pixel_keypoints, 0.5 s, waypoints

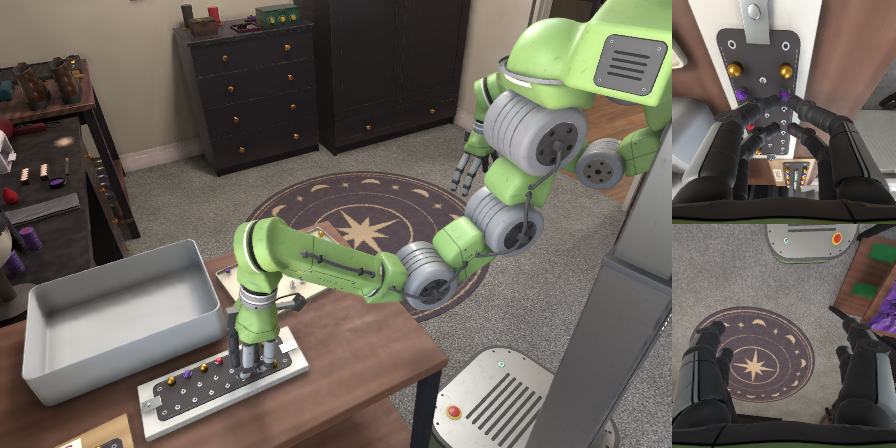R 395 -125 1234, 4 81 59, -76 41 -51, 126, tips 18 -74 147, 18 74 147, -18 74 147, -18 -74 147. L -156 248 776, -19 86 48, 45 51 -73, 6, tips 18 11 147, 18 -11 147, -18 -12 147, -18 12 147. Base. Camera 705, -4 -81 -59

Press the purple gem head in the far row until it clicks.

R644375500653419500622447500 L420638509414719512411706506t500484495i500519493m500519493r500482493 B500500500
